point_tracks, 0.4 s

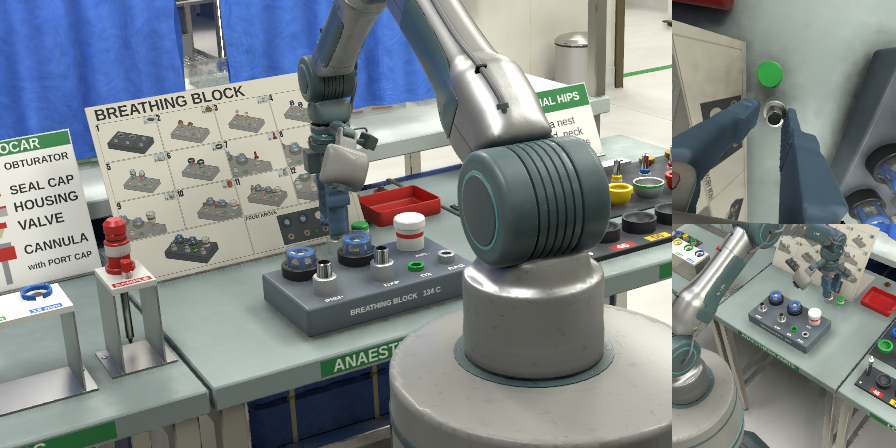R 4 5 1831, 8 95 30, 29 27 -92, 31. Base. Camera 673, -6 -94 -34
0: (331.5, 155.0, 1.794)
1: (332.7, 221.9, 1.854)
2: (341.7, 230.4, 1.808)
base: (0.000, 0.000, 0.000)

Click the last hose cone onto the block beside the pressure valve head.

0: (331.5, 161.1, 1.798)
1: (332.7, 227.6, 1.858)
2: (341.6, 236.3, 1.811)
